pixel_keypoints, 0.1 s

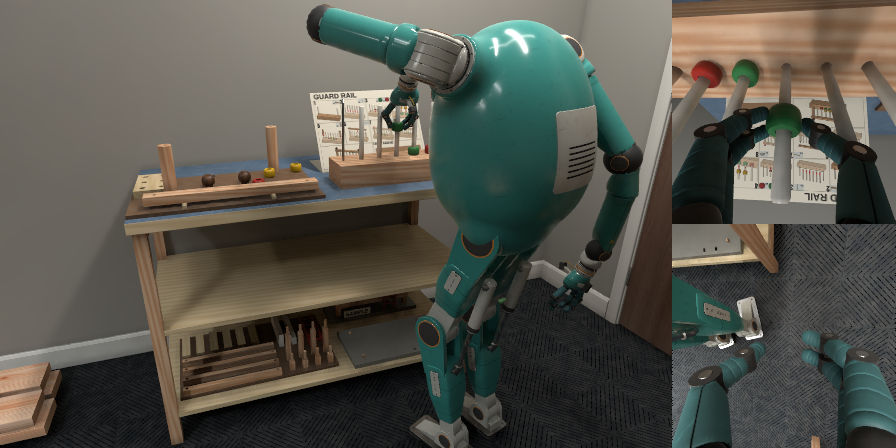R 740 274 1522, -27 82 50, 90 4 43, 39, tips 0 -29 145, 12 28 147, -12 28 147. L 204 -330 1514, -9 60 80, -98 9 -18, 31, tips 0 25 145, 12 -24 147, -12 -22 147. Base. Camera 1237, -1 -93 -37

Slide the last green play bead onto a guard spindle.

R740580500713622498727621501t500500500i500500500m500500500 L567326511555369511565369510t500494498i500505499m500505499 B500500500
